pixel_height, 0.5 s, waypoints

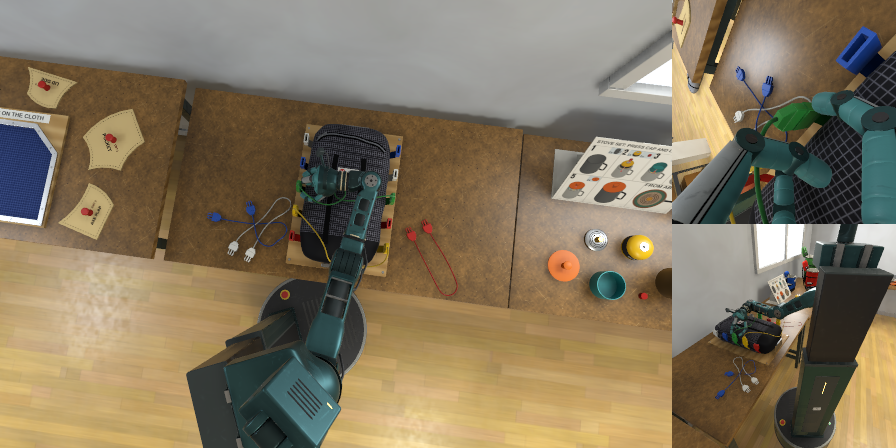R -129 1355 300, -75 66 8, 66 75 -5, 53, tips 0 29 107, 32 19 153, -32 19 153. Base. Camera 1524, -1 99 12, 100 1 0

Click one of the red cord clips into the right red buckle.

R341163248544505474501t500500500i500500500m499500501 B500500500
